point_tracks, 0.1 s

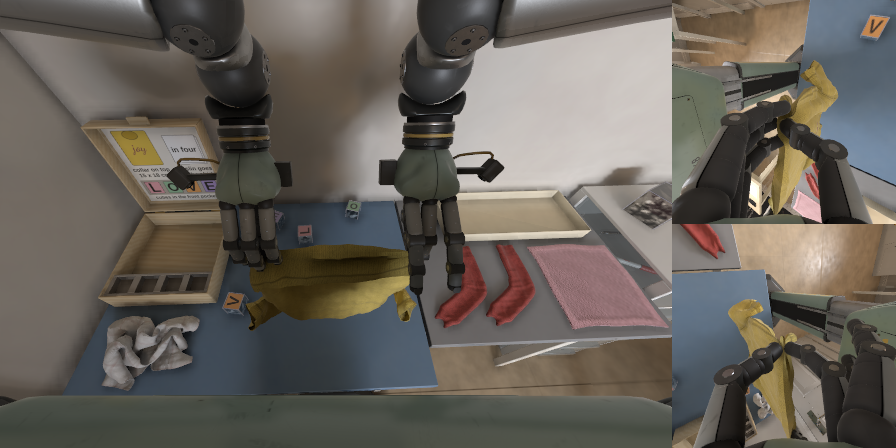R 117 38 371, 3 93 38, 2 38 -93, 1, tips 0 -11 144, 23 77 145, 0 8 146, -23 78 145. L -108 44 365, 2 93 37, -4 -37 93, 0, tips 0 4 143, 23 -2 144, 0 -14 149, -23 -3 145. Base. Head 0 52. Camera 1508, 0 -61 -79
0: (423.1, 166.8, 0.325)
1: (412.3, 245.8, 0.380)
2: (416.7, 252.5, 0.361)
3: (0.000, -0.011, 0.144)
4: (0.023, 0.077, 0.145)
5: (0.000, 0.008, 0.146)
6: (-0.023, 0.078, 0.145)
10: (248.5, 170.4, 0.321)
11: (262.0, 250.3, 0.375)
12: (258.8, 256.9, 0.356)
13: (0.000, 0.004, 0.143)
14: (0.023, -0.002, 0.144)
15: (0.000, -0.014, 0.149)
16: (-0.023, -0.003, 0.145)
base: (0.000, 0.000, 0.000)
head: (0.000, 0.909)

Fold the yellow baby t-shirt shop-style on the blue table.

0: (425.6, 175.6, 0.318)
1: (413.9, 255.3, 0.372)
2: (418.5, 262.3, 0.353)
3: (0.000, -0.001, 0.140)
5: (0.000, -0.007, 0.138)
10: (246.5, 179.6, 0.314)
11: (260.6, 259.6, 0.368)
12: (257.2, 266.8, 0.349)
13: (0.000, -0.002, 0.140)
14: (0.023, -0.003, 0.144)
15: (0.000, -0.002, 0.144)
16: (-0.023, -0.002, 0.144)
head: (0.000, 0.910)
